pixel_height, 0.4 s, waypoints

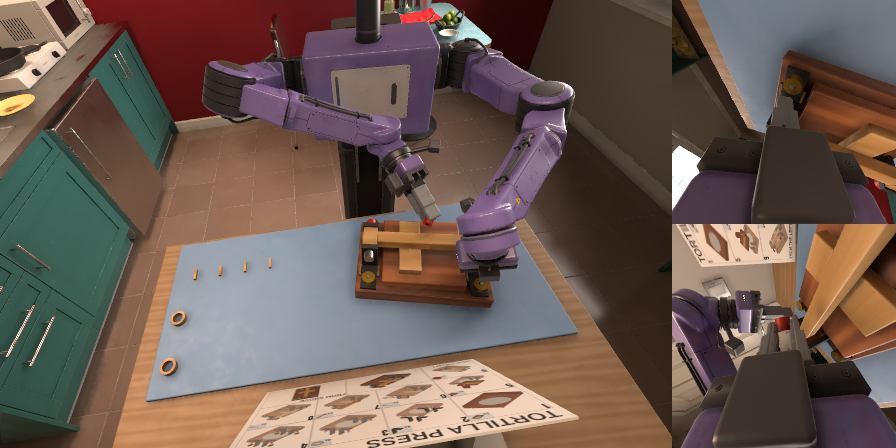R 153 530 465, 41 44 -80, -17 90 41, 19. L 254 596 365, 28 93 23, -96 26 12, 0. Base. Camera 709, -7 76 65, 100 9 0

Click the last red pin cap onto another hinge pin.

R466204139490462540481 L484269112500500500500 B500500500
